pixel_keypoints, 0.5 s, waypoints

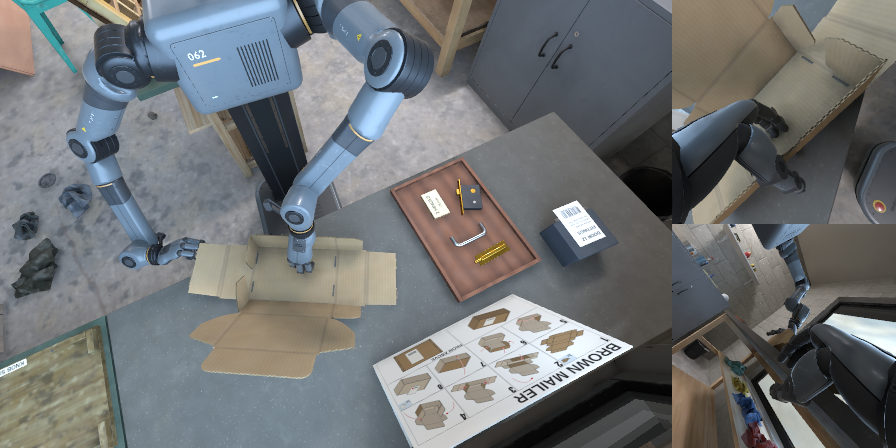R -406 98 996, 86 34 38, 51 -50 -70, 35, tips 16 21 124, 26 73 125, 6 73 124, -15 73 121. L -95 71 909, 13 5 99, 17 -99 3, 72, tips 16 2 124, 27 -86 125, 6 -88 124, -16 -86 121. Base. Camera 1690, -7 -38 -92

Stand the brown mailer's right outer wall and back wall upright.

R335528498373550495376541502t500500500i500499500m500500500r500499500 L456545511469518506465560513t501495501i500497500m500497500r500499500 B500500500
